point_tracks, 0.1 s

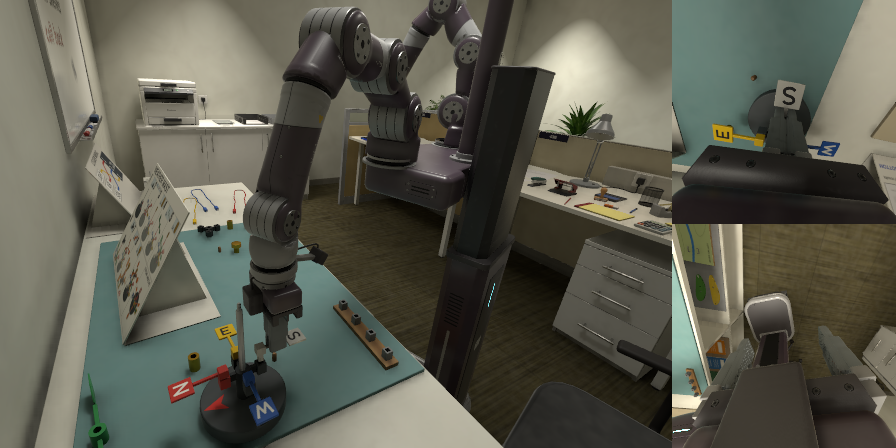R 173 -266 1245, -6 92 39, 65 -26 72, 94. L -100 194 565, -5 91 41, 54 37 -76, 4. Base. Camera 528, 6 -92 -39
0: (386.0, 116.4, 1.197)
1: (373.3, 152.2, 1.204)
2: (390.3, 148.8, 1.285)
10: (273.5, 278.5, 0.516)
11: (278.0, 344.0, 0.556)
12: (272.2, 335.0, 0.574)
base: (0.000, 0.000, 0.000)

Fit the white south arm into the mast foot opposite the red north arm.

0: (386.0, 116.4, 1.197)
1: (373.2, 152.2, 1.204)
2: (390.2, 148.8, 1.285)
10: (273.3, 280.1, 0.518)
11: (277.4, 344.5, 0.559)
12: (272.5, 337.0, 0.574)
